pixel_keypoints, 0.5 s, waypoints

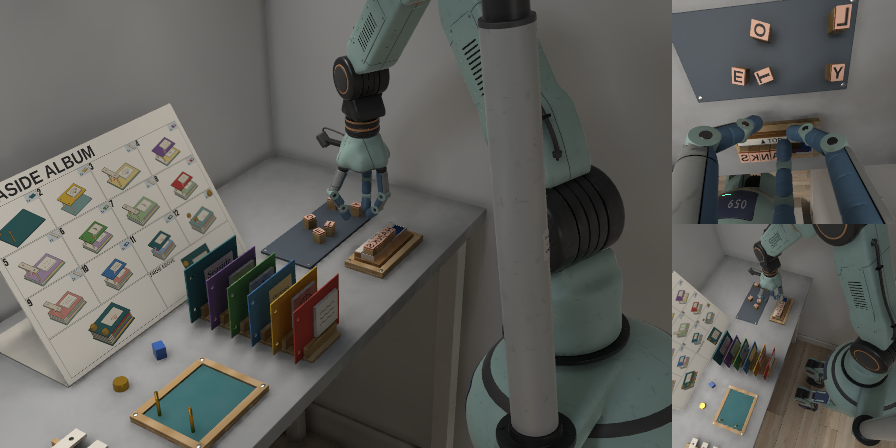R 52 -28 1477, 4 87 49, 93 -22 31, 23, tips 0 -36 147, 10 6 147, -10 6 147. Base. Camera 779, -2 -87 -49

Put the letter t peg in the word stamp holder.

R497387523495484514503465532t500500500i500500500m500500500 B500500500
